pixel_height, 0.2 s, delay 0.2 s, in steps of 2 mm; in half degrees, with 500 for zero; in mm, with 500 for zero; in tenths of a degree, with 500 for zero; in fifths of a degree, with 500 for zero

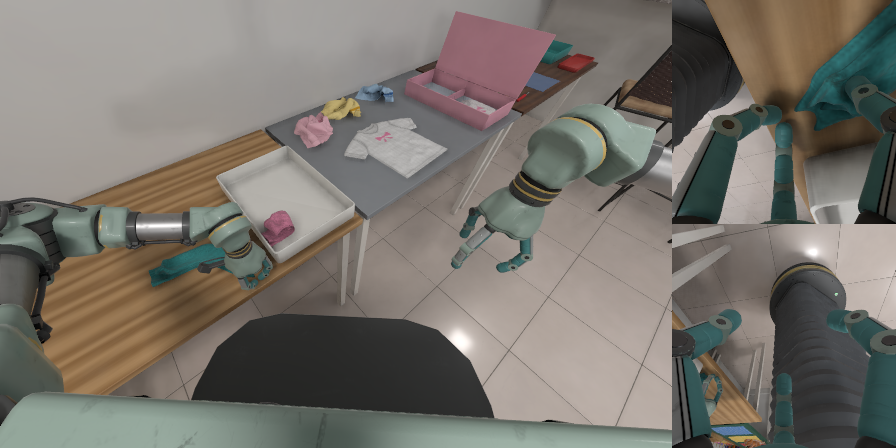R 275 427 263, -15 98 -10, 1 -10 -100, 89, tips 0 -53 147, 46 26 146, -46 26 147. L -219 629 310, -1 100 1, -78 -1 63, 46, tips 0 70 146, 10 -6 146, -10 -6 146. Base. Head 3 52. Camera 1426, 0 79 62, 100 0 0

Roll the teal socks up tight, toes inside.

R474252500500500500501t500500500i500501500m500501500 L256279399498499498499t500499500i500500500m500500500 B500500500
